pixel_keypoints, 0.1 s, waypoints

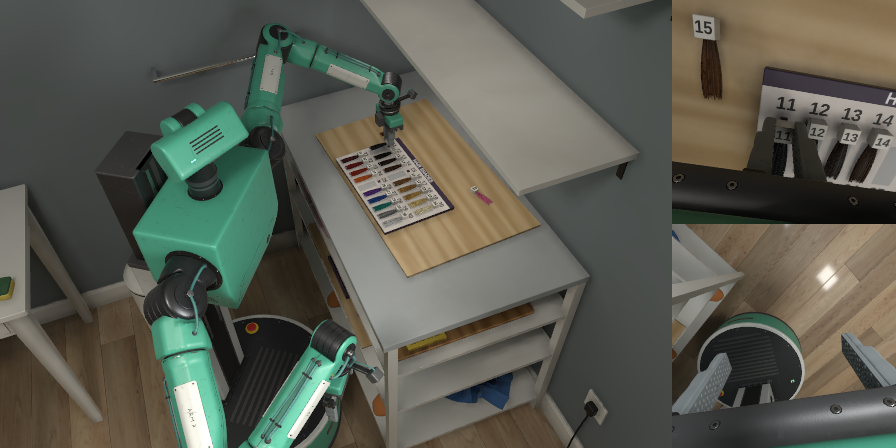R 11 380 1401, 8 68 72, -29 71 -64, 110. L 177 -280 2066, 5 68 73, 39 66 -64, 17. Base. Camera 1389, -7 -68 -73

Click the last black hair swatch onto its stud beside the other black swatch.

R500708500 L552333504553380507550374501 B500500500
